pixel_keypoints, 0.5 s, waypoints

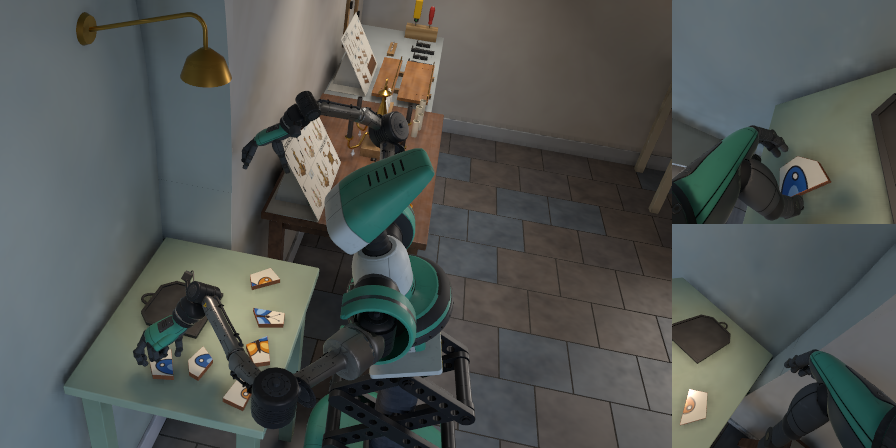R -196 -160 1826, -9 81 59, -99 -13 2, 96, tips 15 -12 123, 21 106 124, 4 106 125, -13 107 122, -28 104 102. L -432 325 1605, -11 80 59, 93 -13 35, 64, tips 15 -7 124, 24 -86 125, 6 -86 125, -10 -40 66, -21 -39 59. Base. Camera 1294, 10 -80 -59

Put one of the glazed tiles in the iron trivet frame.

R431357500 L323656511342701509310711512t500500500i500500500m500500500r500500500l501500501 B500500500
